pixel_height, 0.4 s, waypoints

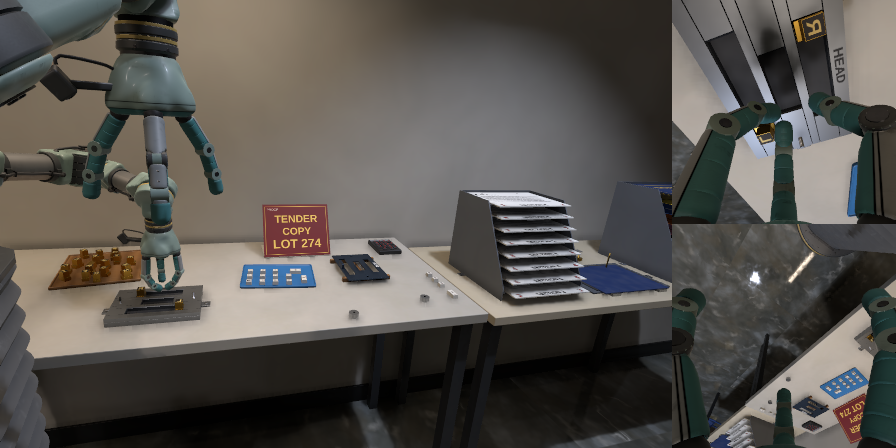R -202 108 442, 0 100 0, -43 0 90, 142, tips 0 -82 147, 71 41 147, -71 41 147. L -408 448 880, -3 100 7, -47 -7 88, 22, tips 0 34 147, 10 -6 147, -10 -6 147. Base. Camera 519, 2 29 96, 100 -6 0

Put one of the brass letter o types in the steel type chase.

R157192411500500500500 L134268071497431497499t500500500i501500499m500500500 B500500500
